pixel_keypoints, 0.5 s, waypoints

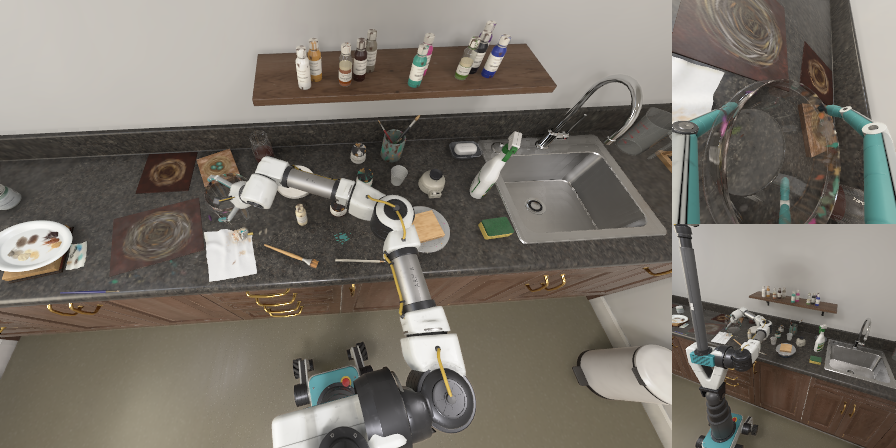R -387 -98 959, -63 -5 78, 21 -97 11, 152, tips 0 -84 200, 66 39 201, -74 44 199. Base. Camera 1773, 0 -48 -88

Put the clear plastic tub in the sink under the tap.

R396428387378467399391398399t500515503i488492502m519483504
